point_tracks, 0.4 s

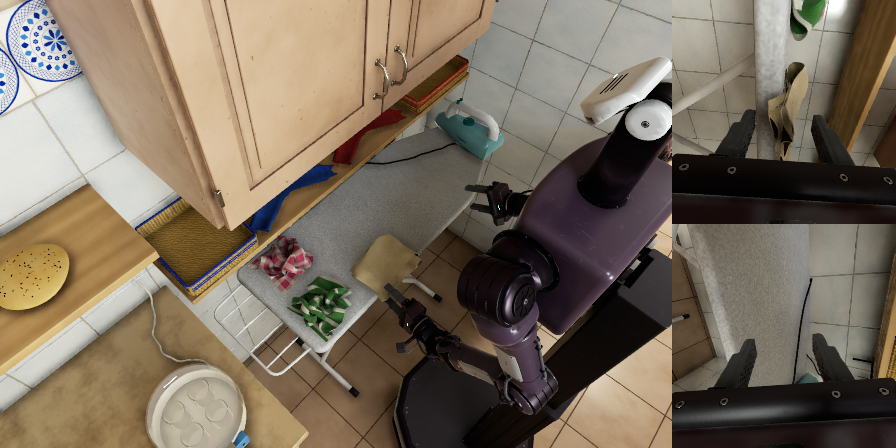R 419 -82 1447, -63 -18 75, -37 -78 -50, 60. L 155 207 1395, -63 -61 49, -3 -61 -79, 60. Base. Camera 2140, -2 -58 -81
0: (506.7, 202.2, 1.357)
1: (474.2, 206.7, 1.467)
2: (468.3, 185.8, 1.427)
10: (416.2, 321.4, 1.336)
11: (388.1, 286.1, 1.363)
12: (386.6, 299.2, 1.426)
base: (0.000, 0.000, 0.000)

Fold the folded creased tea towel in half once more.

10: (417.0, 318.9, 1.323)
11: (388.3, 285.5, 1.360)
12: (387.3, 294.6, 1.403)
